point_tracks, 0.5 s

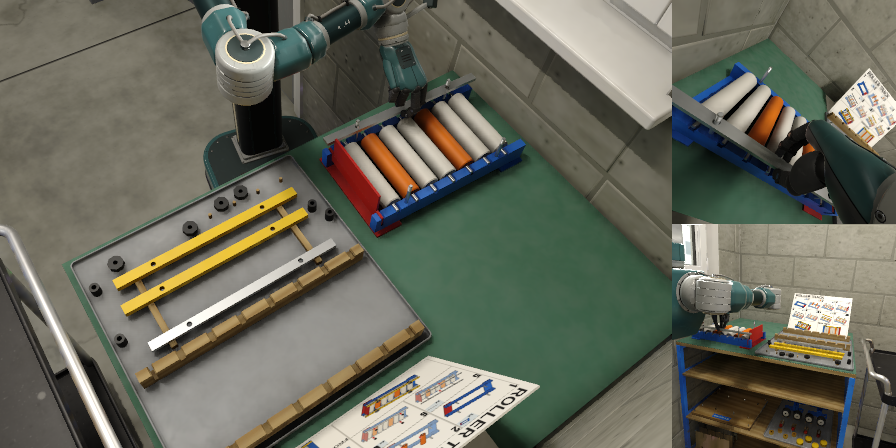R 141 -248 1238, -9 56 82, 50 74 -45, 13, tips 14 33 125, 24 61 125, 7 61 126, -10 43 56, -22 42 51. Base. Camera 1013, 5 -51 -86
0: (414.1, 58.6, 1.139)
1: (398.5, 99.1, 1.245)
2: (407.2, 109.2, 1.231)
3: (0.014, 0.033, 0.125)
4: (0.024, 0.061, 0.125)
5: (0.007, 0.061, 0.126)
6: (-0.010, 0.043, 0.056)
7: (-0.022, 0.042, 0.051)
base: (0.000, 0.000, 0.000)

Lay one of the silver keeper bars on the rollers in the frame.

0: (412.9, 63.1, 1.150)
1: (397.3, 102.4, 1.257)
2: (406.5, 113.4, 1.241)
3: (0.014, 0.032, 0.125)
4: (0.024, 0.062, 0.125)
5: (0.007, 0.062, 0.126)
7: (-0.021, 0.041, 0.051)
